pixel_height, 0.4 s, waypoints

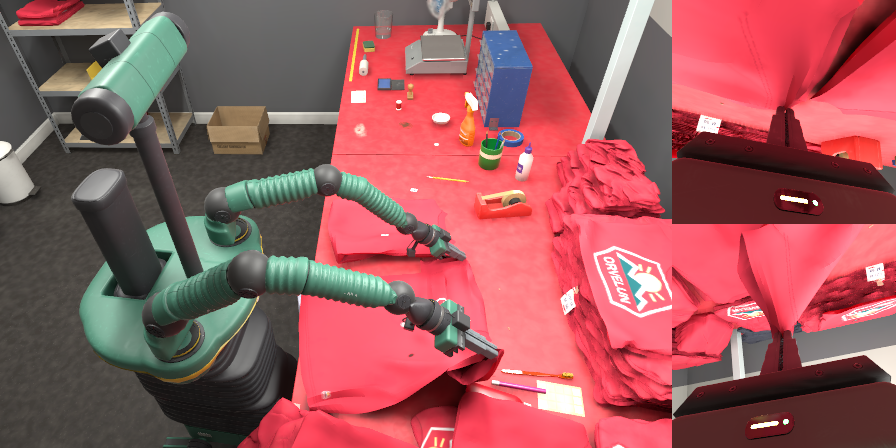R 297 977 622, 80 59 -14, 18 0 98, 3. L 364 1242 1164, 75 66 5, -7 0 100, 2. Base. Camera 1275, -4 68 74, 100 5 0

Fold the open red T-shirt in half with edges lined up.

R498342303499500495501 L469257017500499493498 B500500500
